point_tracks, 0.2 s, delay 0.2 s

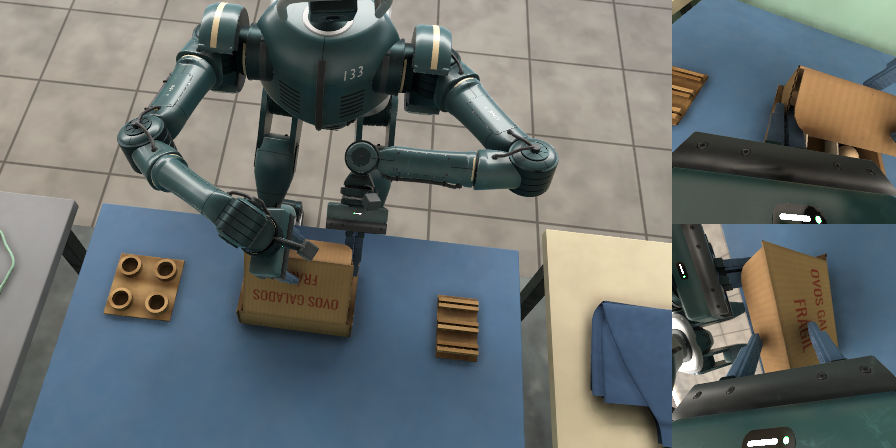R -74 62 1117, 32 31 89, -13 95 -28, 65. L 28 85 1168, -10 99 8, -99 -10 -2, 2. Base. Camera 1189, 4 -47 -88
0: (265.0, 238.7, 1.010)
1: (296.8, 235.3, 1.129)
2: (290.0, 281.1, 1.105)
10: (356.9, 204.4, 1.158)
11: (344.3, 267.8, 1.168)
12: (356.2, 268.9, 1.168)
base: (0.000, 0.000, 0.000)

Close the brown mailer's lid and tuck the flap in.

0: (264.7, 239.1, 1.012)
1: (296.7, 236.1, 1.131)
2: (289.6, 281.8, 1.107)
10: (356.9, 204.4, 1.158)
11: (339.4, 267.3, 1.167)
12: (360.9, 269.4, 1.168)
